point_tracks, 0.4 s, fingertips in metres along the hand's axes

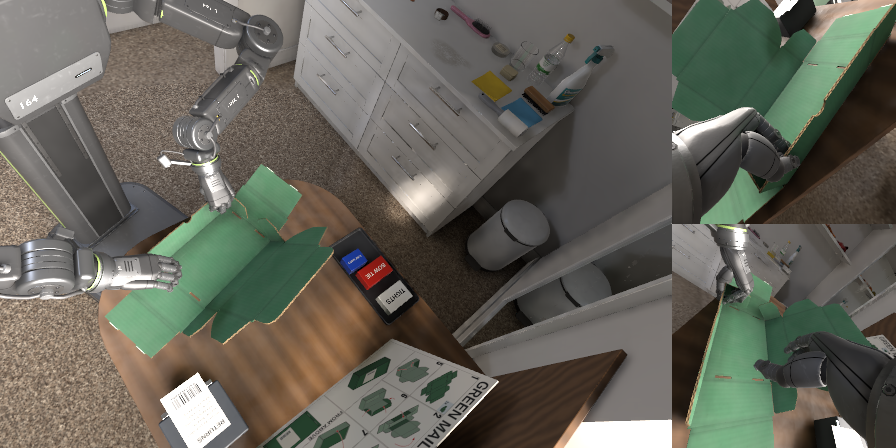R -355 105 731, -12 45 89, 92 -28 26, 38, tips 45 35 100, 19 89 103, 3 83 109, -11 73 104, -25 67 91. L -300 -38 925, -27 40 88, -56 -81 19, 0, tips 16 -27 103, 17 -38 104, 4 -35 101, -10 -38 103, -24 -40 92. Base. Camera 888, 22 -47 -86
0: (128.9, 253.9, 0.624)
1: (135.6, 281.7, 0.723)
2: (167.0, 272.4, 0.738)
3 thumb: (0.045, 0.035, 0.100)
4 index: (0.019, 0.089, 0.103)
5 middle: (0.003, 0.083, 0.109)
6 ring: (-0.011, 0.073, 0.104)
7 little: (-0.025, 0.067, 0.091)
10: (211.9, 183.4, 0.820)
11: (210.6, 204.2, 0.927)
12: (214.6, 210.7, 0.923)
13 thumb: (0.016, -0.027, 0.103)
14 index: (0.017, -0.038, 0.104)
15 middle: (0.004, -0.035, 0.101)
16 ring: (-0.010, -0.038, 0.103)
17 little: (-0.024, -0.040, 0.092)
base: (0.000, 0.000, 0.000)

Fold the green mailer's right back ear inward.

0: (129.2, 254.4, 0.624)
1: (140.0, 280.9, 0.725)
2: (163.1, 274.0, 0.737)
3 thumb: (0.047, 0.087, 0.062)
4 index: (0.022, 0.119, 0.083)
5 middle: (0.004, 0.124, 0.090)
6 ring: (-0.014, 0.117, 0.087)
7 little: (-0.033, 0.099, 0.076)
10: (211.7, 185.6, 0.826)
11: (210.1, 205.4, 0.934)
12: (214.1, 212.0, 0.930)
13 thumb: (0.017, -0.058, 0.088)
14 index: (0.015, -0.023, 0.096)
17 little: (-0.023, -0.040, 0.092)
